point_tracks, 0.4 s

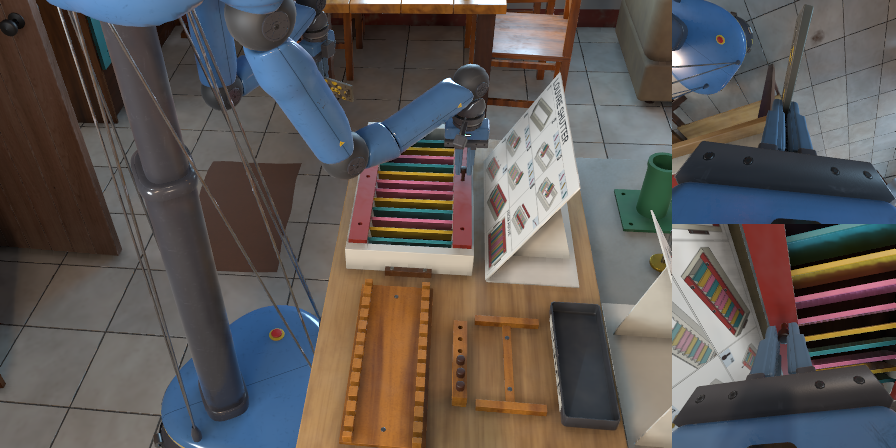R 293 -129 1647, 5 75 66, -99 -5 14, 14. L -39 -389 1911, 10 71 69, 58 -61 54, 7. Base. Camera 1118, -6 -75 -66
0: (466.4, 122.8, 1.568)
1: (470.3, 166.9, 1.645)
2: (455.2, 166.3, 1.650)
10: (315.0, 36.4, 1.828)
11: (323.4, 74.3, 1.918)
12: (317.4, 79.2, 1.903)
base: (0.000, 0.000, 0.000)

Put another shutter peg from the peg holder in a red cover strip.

0: (465.5, 130.3, 1.582)
1: (466.4, 173.6, 1.660)
2: (457.7, 173.2, 1.663)
10: (315.0, 36.4, 1.827)
11: (322.6, 74.9, 1.916)
12: (318.1, 78.6, 1.905)
